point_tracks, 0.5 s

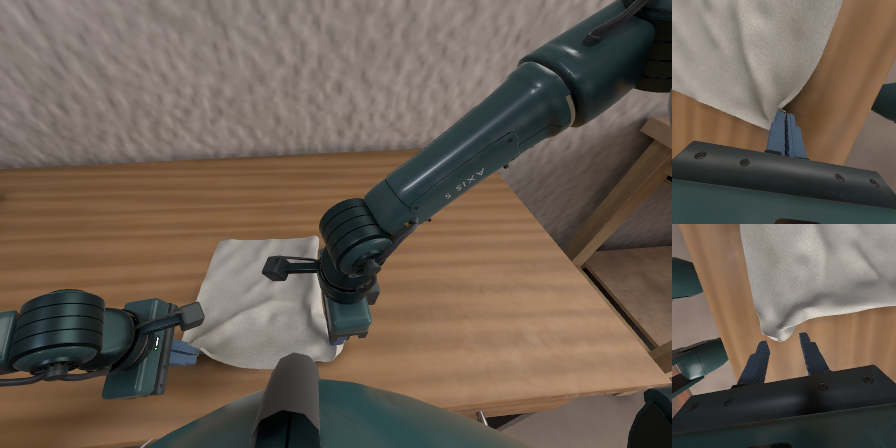R -2 150 451, -11 66 74, -16 -75 64, 43. L -233 206 458, 14 50 85, 11 85 -52, 2. Base. Head -7 45. Camera 1295, 0 -71 -70
0: (343.4, 280.4, 0.362)
1: (336.9, 341.0, 0.431)
2: (330.3, 301.7, 0.471)
10: (129.3, 343.3, 0.355)
11: (184.9, 362.5, 0.452)
12: (186.9, 347.3, 0.463)
base: (0.000, 0.000, 0.000)
head: (-0.119, 0.781)

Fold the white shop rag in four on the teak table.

0: (357.2, 258.0, 0.361)
1: (355.5, 324.4, 0.428)
2: (343.2, 287.8, 0.469)
10: (129.6, 343.2, 0.355)
11: (185.0, 363.0, 0.451)
12: (187.2, 346.6, 0.464)
